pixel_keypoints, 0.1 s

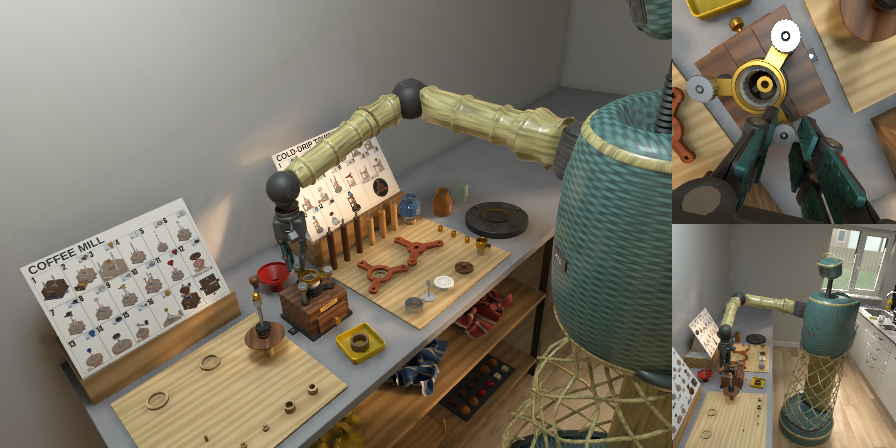R -110 103 1380, 11 84 53, -99 6 11, 23. Base. Camera 968, -11 -85 -52

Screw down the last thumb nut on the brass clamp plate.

R453500501465555496454552505 B500500500
